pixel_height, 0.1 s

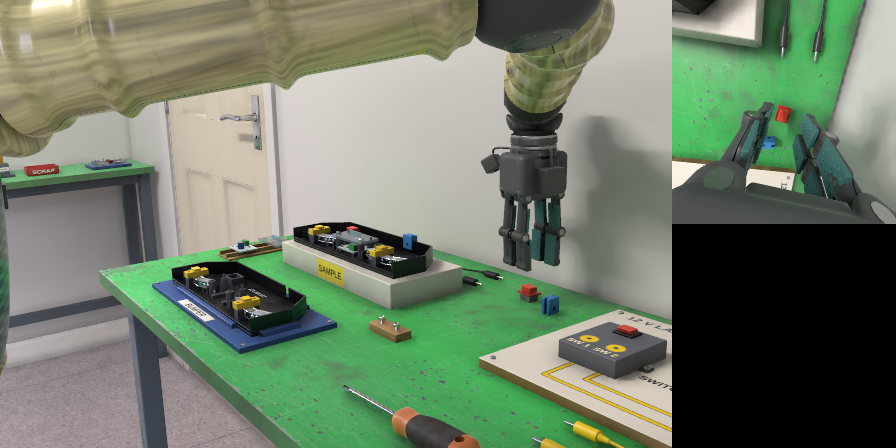R 273 276 972, 0 100 1, 92 -1 40, 38. Camera 350, -1 22 97, 100 4 0

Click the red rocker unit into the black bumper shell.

R530261060500500500489
